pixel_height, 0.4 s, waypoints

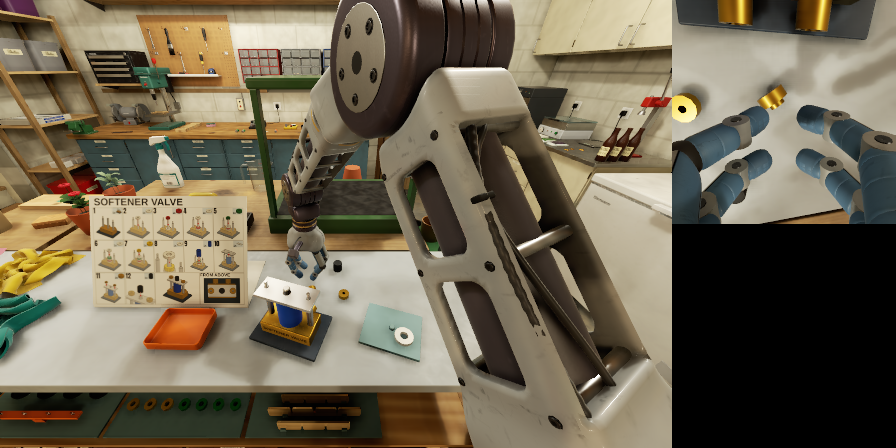R -77 476 507, -1 100 1, -97 -1 23, 19, tips 19 -18 147, 18 17 147, -18 17 146, -18 -18 147. Camera 551, 0 54 84, 100 0 0

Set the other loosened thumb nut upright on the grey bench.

R302254149499570500533t500482500i500519500m500519500r500481500
